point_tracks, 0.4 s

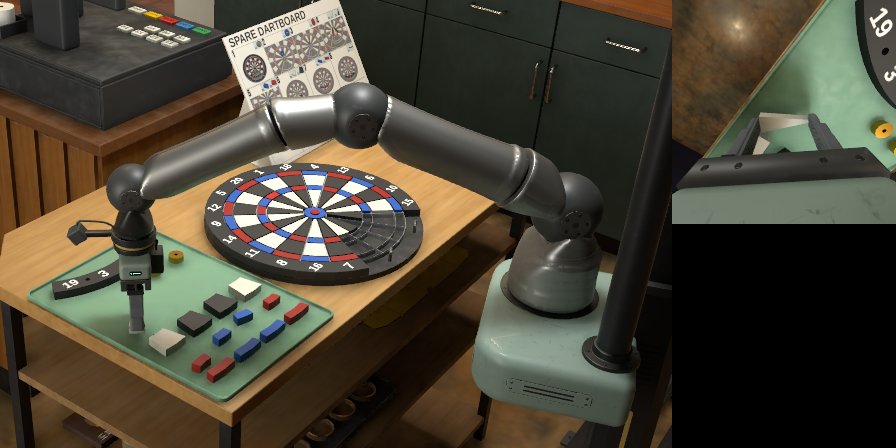R -325 139 1685, -7 86 50, -19 -50 84, 68. Base. Camera 1029, 7 -86 -50
0: (133.2, 245.8, 1.625)
1: (136.2, 324.3, 1.649)
2: (134.5, 293.3, 1.722)
base: (0.000, 0.000, 0.000)

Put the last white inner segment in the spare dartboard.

0: (164.3, 212.9, 1.647)
1: (170.1, 288.8, 1.676)
2: (160.4, 263.5, 1.738)
